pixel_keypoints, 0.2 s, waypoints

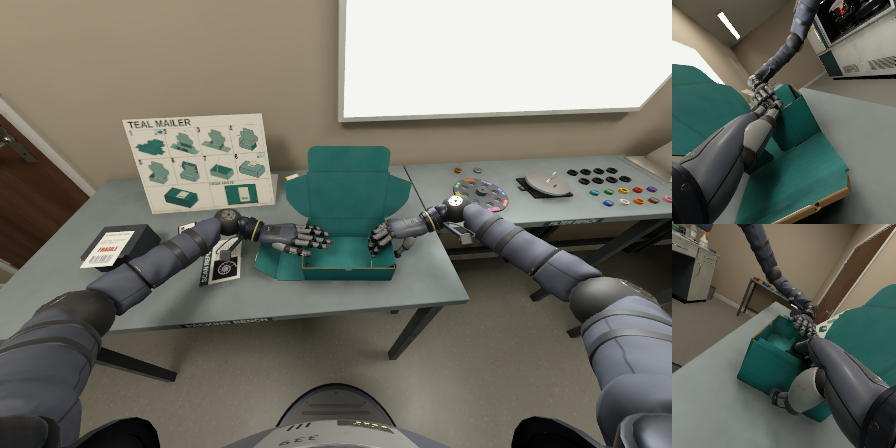R 138 87 634, -42 75 51, -90 -27 -35, 42, tips 16 24 124, 22 81 126, 4 82 126, -13 82 121, -27 78 109. L -98 98 653, 49 65 58, -87 32 38, 27, tips 52 -105 75, 27 -144 97, 4 -150 106, -18 -144 98, -40 -124 85. Base. Head 0 48. Camera 1410, 0 -67 -74

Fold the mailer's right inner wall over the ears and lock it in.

R572496488554545494540540504t500502499i499496500m499497500l499499500 L440512512458555512474547508t499500500i500500500m500497496r500500500l500501501 B500500500
